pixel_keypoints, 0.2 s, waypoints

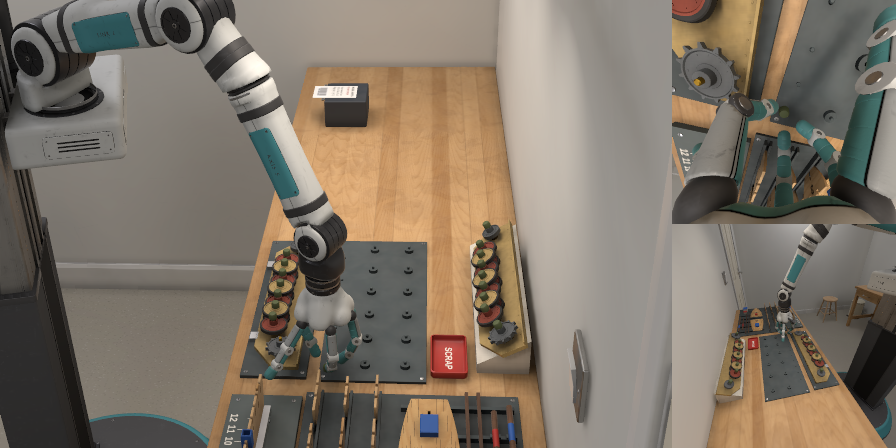R -16 234 1809, 4 85 52, 76 32 -57, 33, tips 0 -25 147, 112 -36 129, 14 20 147, -14 20 147, -108 -35 134. Base. Camera 1173, -4 -85 -52

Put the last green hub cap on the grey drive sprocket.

R488626505483701502498712508t500510499i500500500m496493499r506492499l495499495 B500500500
